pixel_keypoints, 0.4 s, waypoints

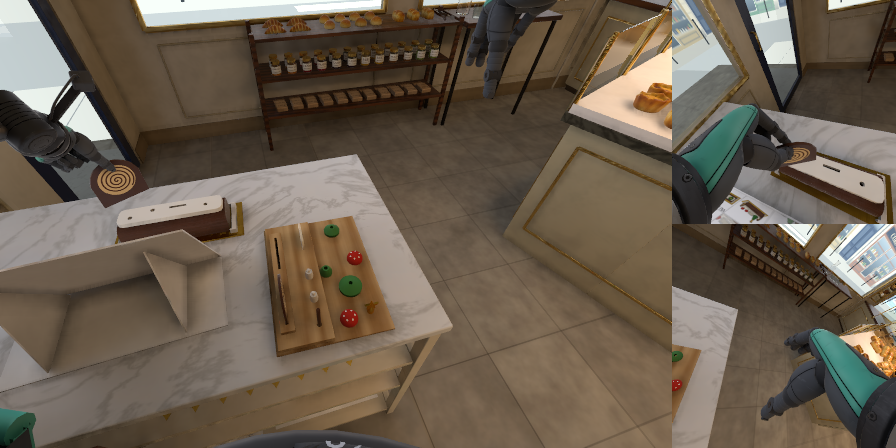R 222 -231 465, 0 67 74, 12 -73 67, 96, tips 15 -12 123, 21 106 124, 4 106 125, -13 107 122, -28 104 102. L -470 -121 623, 17 37 91, 83 44 -34, 0, tips 15 -39 124, 17 -54 126, 6 -45 63, -10 -42 56, -22 -42 51. Base. Camera 628, 0 -68 -74

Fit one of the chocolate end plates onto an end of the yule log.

R676134504652300502636254503 L204371550262425548254421542t504487496i502513495m500500500r500500500l501501501 B500500500
